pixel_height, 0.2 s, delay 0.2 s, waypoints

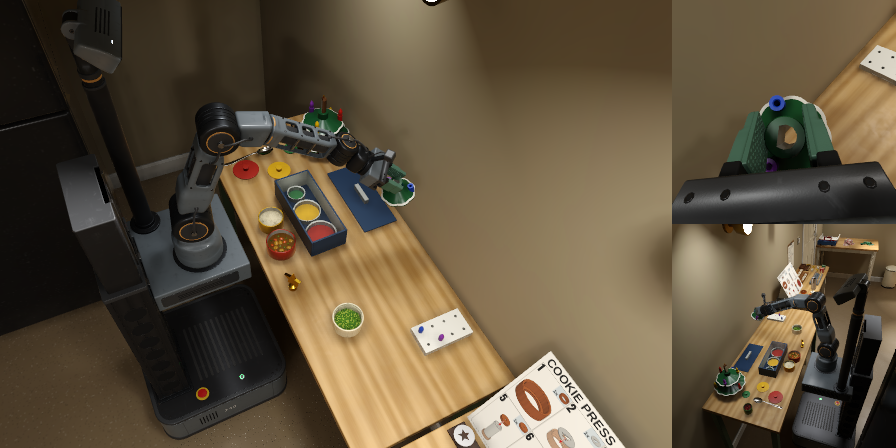R 236 1096 1002, 86 49 -13, -22 14 -96, 37. Base. Camera 1397, 5 79 61, 100 -6 0

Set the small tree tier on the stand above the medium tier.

R387165302497466500491 B500500500
